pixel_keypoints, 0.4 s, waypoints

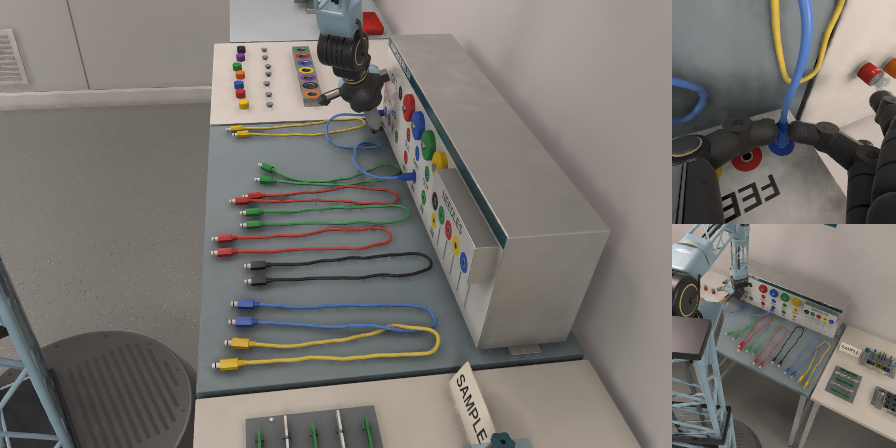R 95 -269 1432, 29 31 91, -22 -90 38, 9, tips 0 -18 158, 30 95 176, 0 14 160, -30 95 176. Camera 1566, 3 -79 -62

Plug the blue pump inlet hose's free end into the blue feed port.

R526297500540339501538329499t500500499i500501500m500499500r500499500
